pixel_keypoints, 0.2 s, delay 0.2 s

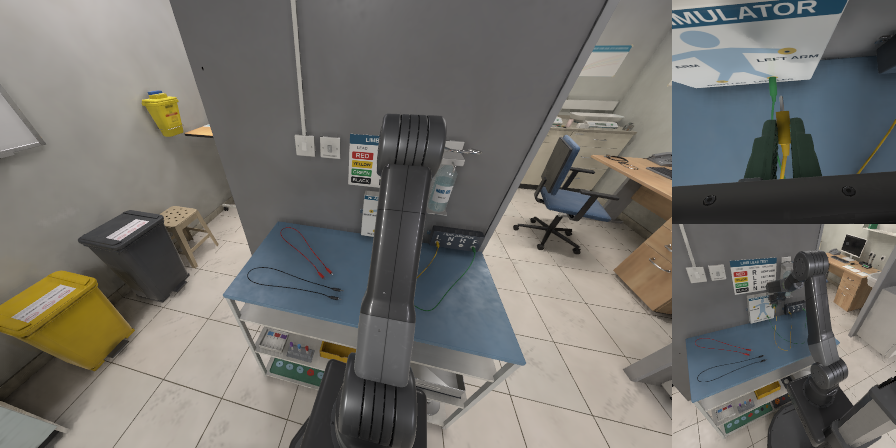R 264 -15 920, 9 48 87, 98 14 -17, 11. Base. Camera 737, 0 -80 -60

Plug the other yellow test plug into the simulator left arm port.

R569468539562491533567492535 B500500500
